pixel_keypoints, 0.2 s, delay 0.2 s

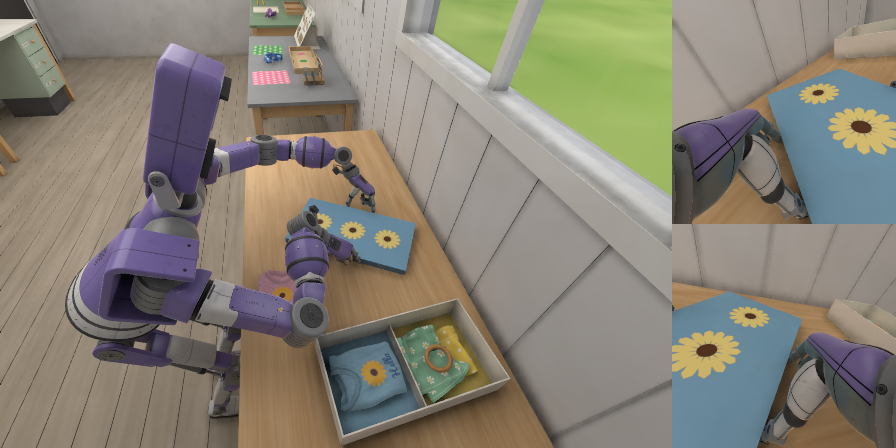R 21 111 1066, 8 49 87, 95 23 -21, 69, tips 14 -9 123, 14 106 123, 6 44 74, -10 40 66. L 99 -56 1238, -11 89 45, -95 -22 21, 63, tips 15 8 123, 15 -96 126, 6 -44 75, -10 -41 66. Base. Camera 841, 4 -71 -70

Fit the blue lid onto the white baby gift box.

R503523502495542501517550503t505501501i503499500m500500500r500500500 L528435498515475497532482499t505499500i501502501m500500499r500500501 B500500500
